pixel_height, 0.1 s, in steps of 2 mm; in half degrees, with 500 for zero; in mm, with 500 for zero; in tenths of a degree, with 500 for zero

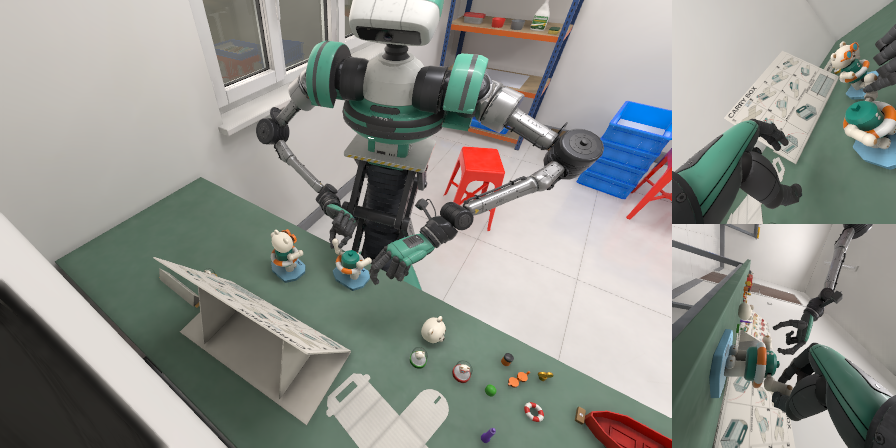R -12 699 661, -29 23 -93, 82 -43 -37, 5, tips 16 32 124, 16 59 126, 7 45 62, -10 43 56, -22 42 51. L 114 656 504, -30 92 -25, 88 36 29, 60, tips 15 -9 124, 24 -84 125, 6 -84 125, -10 -40 66, -21 -39 60. Base. Camera 1619, -2 68 73, 100 2 0

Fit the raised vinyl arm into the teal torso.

R338244460500500500495t501509497i501491497m500500501r500500500l501499501 Lt500500500i500500500m500500500r500500500l499500500 B500500500
